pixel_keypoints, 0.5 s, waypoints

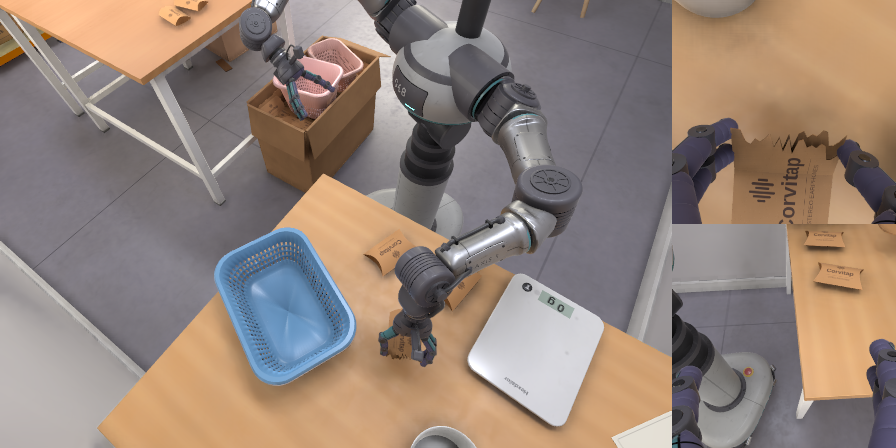R -39 -249 758, 67 71 24, -57 69 -45, 83, tips 0 -50 96, 8 49 97, -8 49 97. L 112 209 603, -4 81 58, -99 -13 11, 52, tips 0 34 96, 8 -29 97, -8 -30 97. Camera 699, -3 -52 -85

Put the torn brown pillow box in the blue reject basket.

L569586425539667433576676435t500490500i500506500m500508500
